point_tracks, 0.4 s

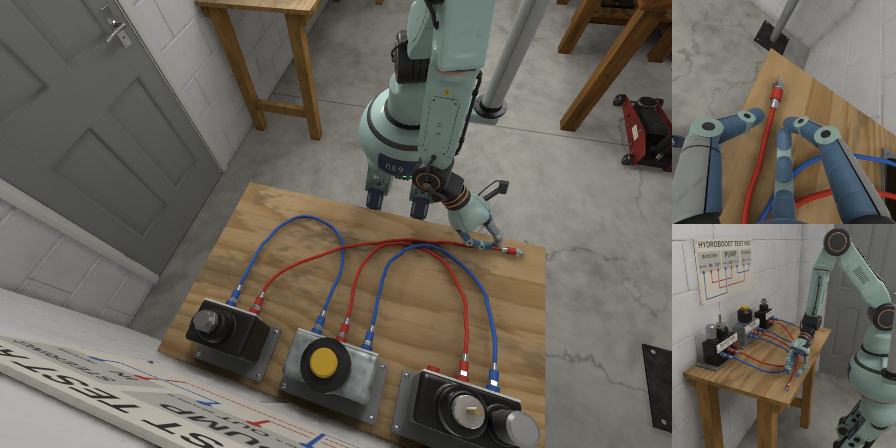R 375 42 749, 68 62 38, -38 75 -54, 18, tips 0 -34 146, 7 4 147, -8 5 147. Base. Camera 1631, -8 -50 -86
0: (464.7, 208.6, 0.703)
1: (491.7, 234.4, 0.759)
2: (490.0, 246.7, 0.739)
3: (0.000, -0.034, 0.146)
4: (0.007, 0.004, 0.147)
5: (-0.008, 0.005, 0.147)
base: (0.000, 0.000, 0.000)

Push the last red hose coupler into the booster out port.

0: (475.3, 216.9, 0.706)
1: (501.6, 240.7, 0.763)
2: (501.1, 253.0, 0.742)
5: (-0.007, 0.004, 0.147)
